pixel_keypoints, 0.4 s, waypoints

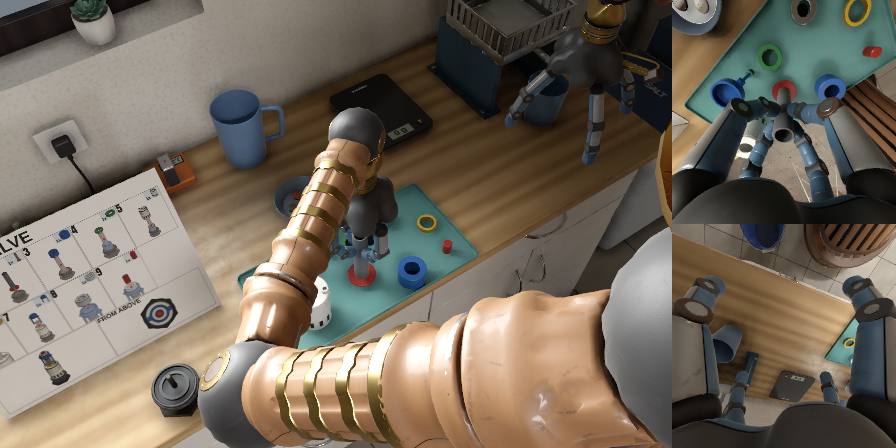R 439 -209 1149, 5 58 81, -99 12 -3, 195, tips 0 -110 179, 109 0 179, 0 109 179, -109 0 179. L 45 37 1113, 5 58 81, 80 -51 31, 21, tips 0 20 178, 21 1 178, 1 -20 178, -20 0 178. Camera 1050, -5 -58 -81

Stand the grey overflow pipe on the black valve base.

R748258500t500500500m500500500 L514439444522499447509510451t500481489i473499483m499527483r526501483
